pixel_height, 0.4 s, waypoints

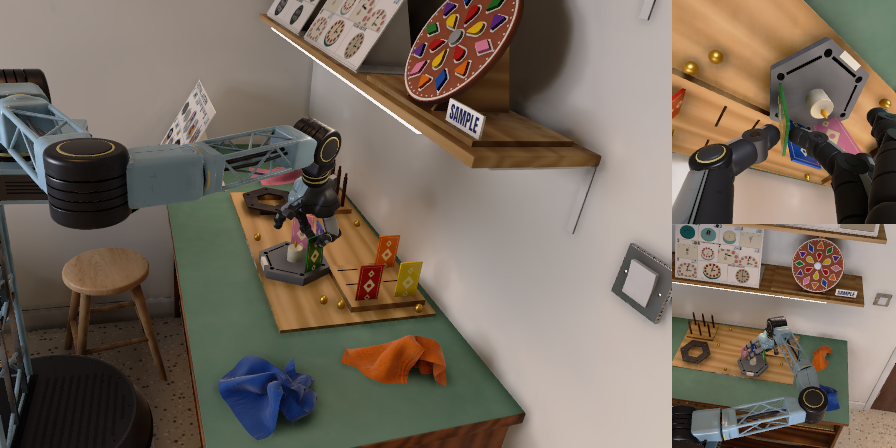R 24 621 1164, 9 95 29, -76 -12 64, 9, tips 0 -17 175, 30 101 173, 0 15 177, -30 101 173. Base. Camera 748, 5 45 89, 99 -12 0

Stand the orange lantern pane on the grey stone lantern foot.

R324224160500500500508t500495501i500523485m500504501r500522485 B500500500
